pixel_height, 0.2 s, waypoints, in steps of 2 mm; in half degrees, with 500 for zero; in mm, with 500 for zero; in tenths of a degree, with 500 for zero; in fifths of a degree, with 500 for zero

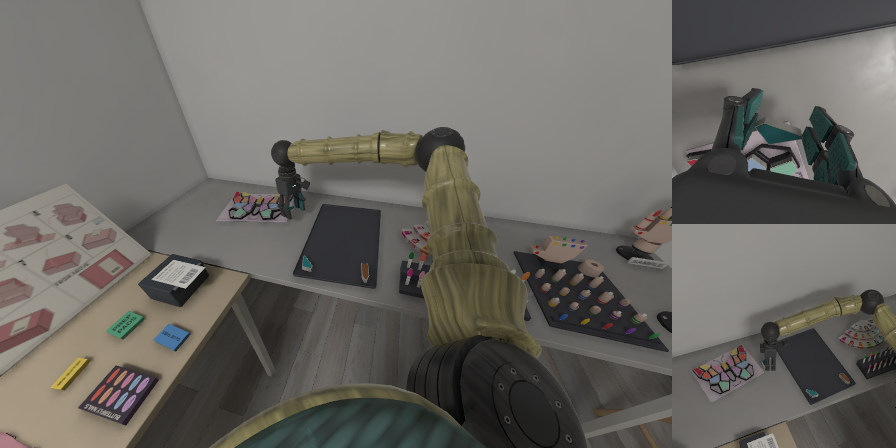R -174 520 742, 1 100 -1, -59 0 -80, 63. Base. Head -39 39. Camera 1388, 0 62 78, 100 0 0

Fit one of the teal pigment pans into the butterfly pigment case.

R284206434501490501492 B500500500 E500500
